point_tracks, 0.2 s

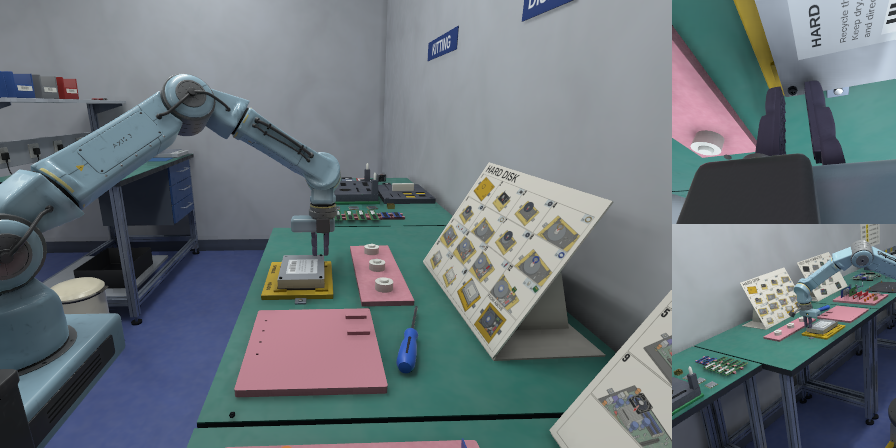R -31 66 992, 0 96 29, -100 1 -2, 16. Base. Camera 1219, 0 -96 -29
0: (322.0, 202.6, 0.957)
1: (329.9, 249.2, 0.992)
2: (315.5, 249.3, 0.992)
base: (0.000, 0.000, 0.000)

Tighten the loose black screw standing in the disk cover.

0: (322.0, 202.3, 0.960)
1: (329.1, 247.7, 1.002)
2: (316.0, 249.9, 0.987)
